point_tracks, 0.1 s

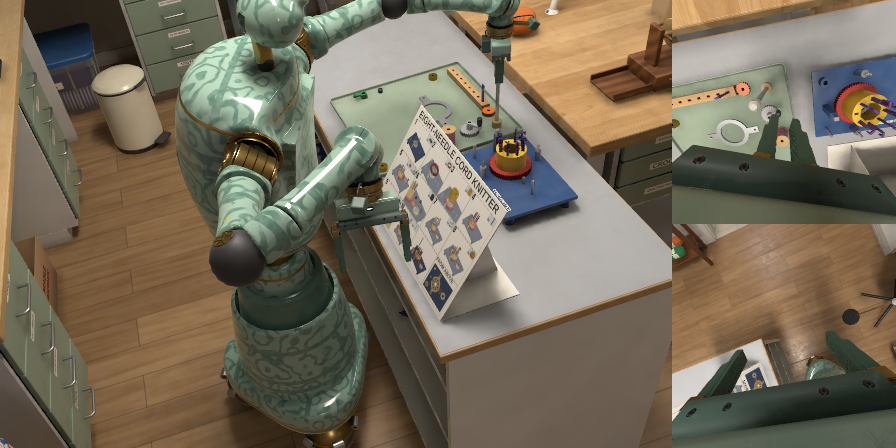R 72 66 1332, 16 94 31, -98 17 -3, 110. L 425 -387 1879, 13 73 67, -10 68 -72, 17. Base. Camera 1241, -12 -73 -68
0: (364.8, 197.2, 1.295)
1: (408.6, 252.8, 1.334)
2: (339.5, 265.0, 1.331)
10: (499.1, 33.0, 1.799)
11: (498.3, 78.6, 1.866)
12: (497.4, 71.0, 1.893)
base: (0.000, 0.000, 0.000)

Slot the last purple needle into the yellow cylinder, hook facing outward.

0: (364.8, 197.1, 1.296)
1: (408.6, 252.7, 1.334)
2: (339.5, 264.9, 1.331)
10: (492.8, 24.6, 1.845)
11: (493.3, 69.1, 1.912)
12: (490.2, 62.1, 1.940)
